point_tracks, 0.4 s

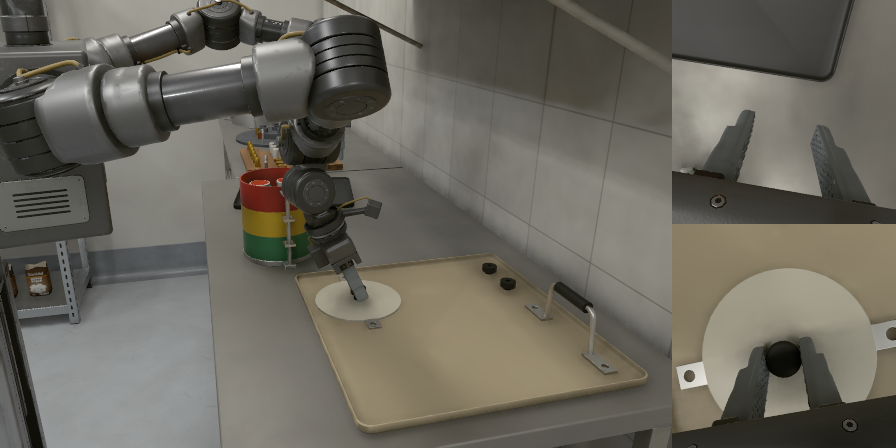R 38 114 1013, 40 82 40, 24 33 -91, 27. L -18 -174 1447, 1 94 35, 100 0 -3, 49. Base. Camera 484, 0 -94 -35
0: (329.3, 232.4, 0.964)
1: (353.3, 282.3, 1.034)
2: (360.5, 293.9, 0.992)
10: (327.3, 105.8, 1.406)
11: (341.7, 153.9, 1.446)
12: (314.4, 153.9, 1.449)
base: (0.000, 0.000, 0.000)

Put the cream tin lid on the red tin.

0: (329.1, 206.0, 0.948)
1: (355.5, 261.5, 1.005)
2: (358.7, 266.1, 0.987)
